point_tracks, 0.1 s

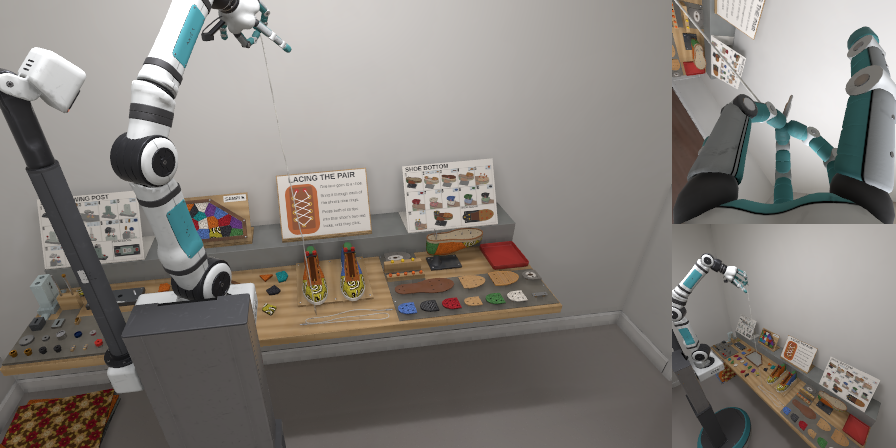R -204 -511 1154, 30 3 95, 29 -96 -6, 0, tips 0 -10 134, 97 -32 141, 7 8 133, -3 2 134, -97 -31 141. Base. Camera 1203, -5 -85 -53
0: (234.5, 7.1, 1.039)
1: (256.9, 33.8, 1.154)
2: (259.0, 26.3, 1.153)
3: (0.000, -0.010, 0.134)
4: (0.097, -0.032, 0.141)
5: (0.007, 0.008, 0.133)
6: (-0.003, 0.002, 0.134)
7: (-0.097, -0.031, 0.141)
base: (0.000, 0.000, 0.000)

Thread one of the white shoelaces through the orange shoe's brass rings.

0: (226.9, 6.7, 1.039)
1: (248.4, 34.4, 1.155)
2: (250.5, 27.1, 1.155)
3: (0.000, -0.005, 0.130)
4: (0.096, -0.031, 0.141)
5: (0.004, 0.006, 0.131)
6: (-0.001, 0.001, 0.133)
7: (-0.096, -0.031, 0.142)
